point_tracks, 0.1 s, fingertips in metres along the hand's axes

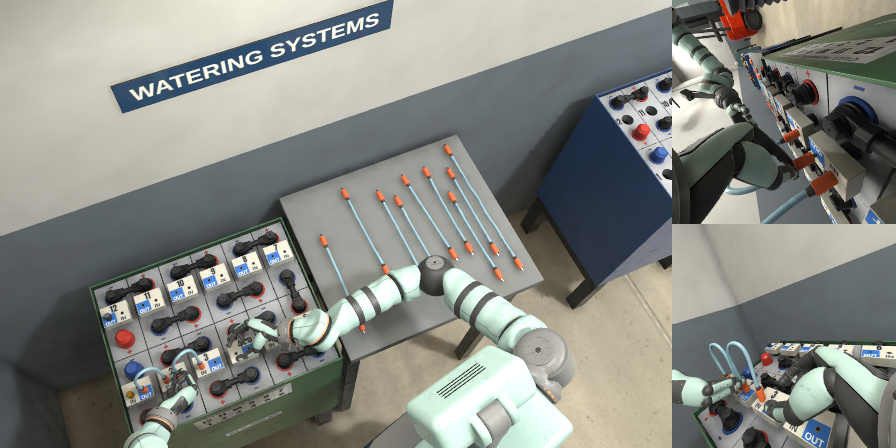R -223 280 1451, -70 69 15, -62 -70 35, 14, tips 13 21 104, 12 58 105, 6 36 62. L -353 335 1456, -38 -52 77, -91 37 -20, 0, tips 13 -33 104, 13 -48 106, 6 -38 53. Base. Camera 2394, 2 -44 -90
0: (271.6, 312.7, 1.433)
1: (238.7, 355.0, 1.445)
2: (230.1, 343.3, 1.457)
3 thumb: (0.013, 0.021, 0.104)
4 index: (0.012, 0.058, 0.105)
5 middle: (0.006, 0.036, 0.062)
10: (187.7, 413.3, 1.364)
11: (172.1, 375.3, 1.454)
12: (180.7, 371.6, 1.458)
13 thumb: (0.013, -0.033, 0.104)
14 index: (0.013, -0.048, 0.106)
15 middle: (0.006, -0.038, 0.053)
base: (0.000, 0.000, 0.000)

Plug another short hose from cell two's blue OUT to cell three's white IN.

0: (271.2, 312.8, 1.433)
1: (238.4, 355.0, 1.446)
2: (229.8, 343.3, 1.457)
4 index: (0.013, 0.059, 0.105)
5 middle: (0.005, 0.037, 0.061)
10: (187.2, 413.5, 1.369)
11: (171.7, 375.9, 1.459)
12: (180.3, 372.2, 1.463)
13 thumb: (0.020, -0.075, 0.073)
14 index: (0.024, -0.006, 0.072)
